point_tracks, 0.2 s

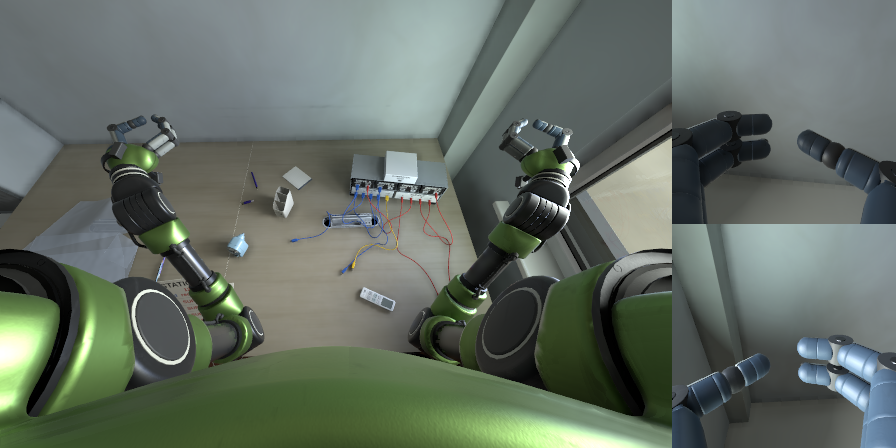R 436 -232 512, -9 -93 34, -99 12 6, 21, tips 0 -20 129, 12 19 131, -12 18 131. L -422 -242 514, 9 -93 35, -99 -12 -6, 20, tips 0 19 129, 12 -18 130, -12 -18 130. Base. Head 0 62. Camera 1775, 0 -47 -88
0: (548.0, 165.7, 0.471)
1: (535.3, 119.9, 0.511)
2: (516.5, 122.6, 0.513)
3: (0.000, -0.020, 0.129)
4: (0.012, 0.019, 0.131)
5: (-0.012, 0.018, 0.131)
10: (129.5, 161.4, 0.472)
11: (142.0, 116.2, 0.512)
12: (160.0, 118.9, 0.515)
13: (0.000, 0.019, 0.129)
14: (0.012, -0.018, 0.130)
15: (-0.012, -0.018, 0.130)
base: (0.000, 0.000, 0.000)
head: (-0.001, 1.081)

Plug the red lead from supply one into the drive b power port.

0: (547.9, 165.6, 0.470)
1: (535.3, 119.8, 0.510)
2: (516.4, 122.5, 0.513)
3: (0.000, -0.020, 0.130)
5: (-0.012, 0.019, 0.131)
10: (129.3, 161.5, 0.472)
11: (141.8, 116.3, 0.512)
12: (159.8, 118.9, 0.515)
base: (0.000, -0.004, -0.076)
head: (-0.002, 1.081)
